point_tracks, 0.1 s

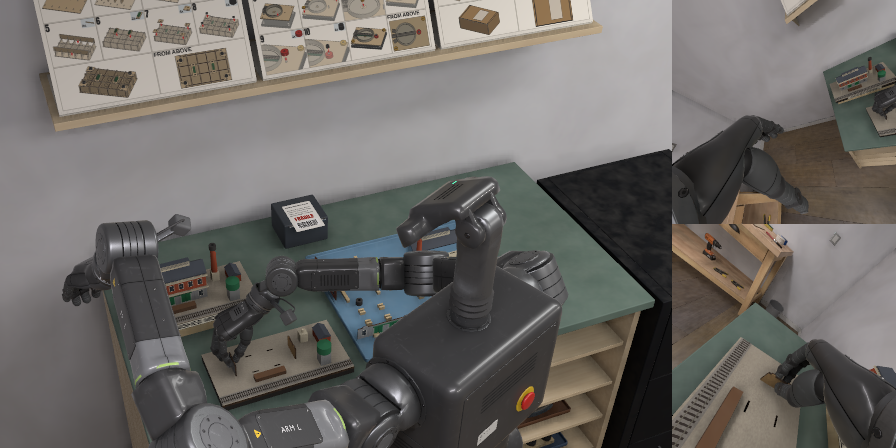R -225 291 1943, -11 82 56, -92 13 -37, 0, tips 15 41 124, 23 54 125, 6 54 125, -10 41 57, -20 38 54. L -347 135 1397, -1 80 60, 71 43 -56, 96, tips 15 12 123, 21 -106 124, 4 -106 125, -13 -107 122, -28 -104 102. Base. Camera 1454, 1 -80 -60
0: (233.5, 315.3, 1.876)
1: (235.6, 356.7, 1.947)
2: (226.7, 358.5, 1.940)
3: (0.015, 0.041, 0.124)
4: (0.023, 0.054, 0.125)
5: (0.006, 0.054, 0.125)
6: (-0.010, 0.041, 0.057)
7: (-0.020, 0.038, 0.054)
10: (100.3, 249.5, 1.325)
11: (133.5, 328.2, 1.365)
12: (91.3, 292.1, 1.430)
13: (0.015, 0.012, 0.123)
14: (0.021, -0.106, 0.124)
15: (0.004, -0.106, 0.125)
16: (-0.013, -0.107, 0.122)
17: (-0.028, -0.104, 0.102)
base: (0.000, 0.000, 0.000)

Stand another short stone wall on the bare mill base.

0: (233.5, 315.2, 1.876)
1: (235.7, 356.7, 1.947)
2: (226.8, 358.4, 1.940)
3: (0.015, 0.042, 0.124)
4: (0.023, 0.053, 0.125)
5: (0.006, 0.053, 0.125)
6: (-0.010, 0.041, 0.056)
7: (-0.020, 0.038, 0.055)
10: (100.6, 249.4, 1.325)
11: (133.7, 328.2, 1.365)
12: (91.4, 292.0, 1.430)
